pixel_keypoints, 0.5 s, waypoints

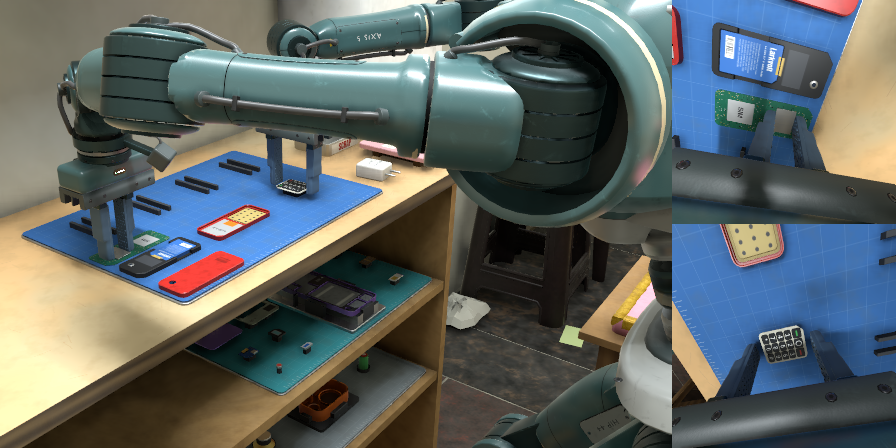R -64 -67 1185, -1 91 41, -82 -24 52, 60. L -283 28 995, -1 91 41, -57 33 -75, 21. Base. Camera 458, 1 -91 -41

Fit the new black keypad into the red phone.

R457321500474442503441429496 L271400500269539502292524499 B499500500
